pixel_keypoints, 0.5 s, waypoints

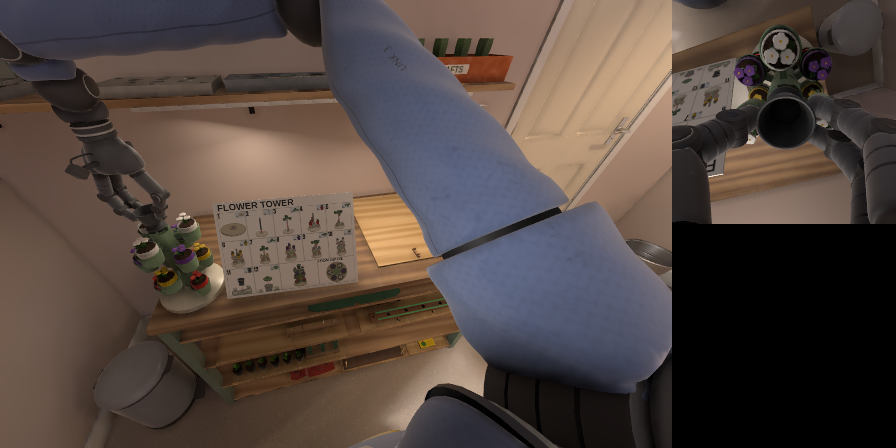R -463 -32 565, 0 77 64, -99 -9 11, 41, tips 0 -33 176, 15 31 178, -15 31 178. Base. Head -25 39. Camera 648, 0 -77 -63

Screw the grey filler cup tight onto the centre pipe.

R282411499313485481310472518t500508498i500495499m500495499 B500500500 E501500
